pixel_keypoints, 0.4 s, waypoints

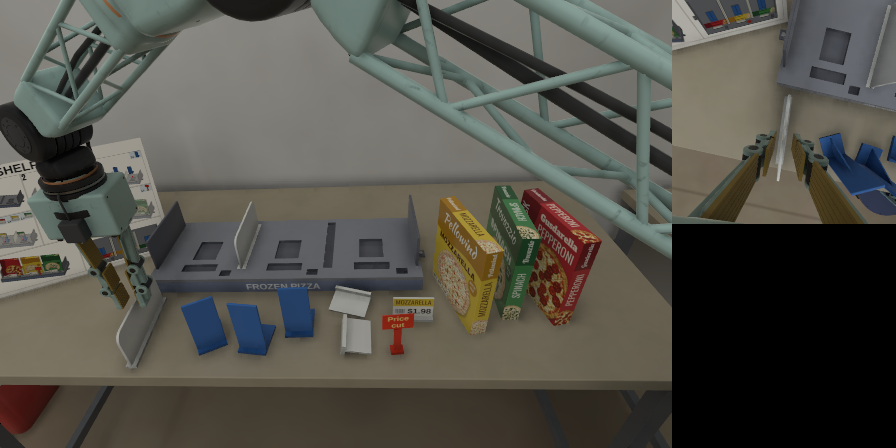R -396 135 758, 6 82 57, 100 -7 0, 32. Base. Camera 625, -6 -82 -57

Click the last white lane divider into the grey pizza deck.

R286573557295640551321638552 B500500500
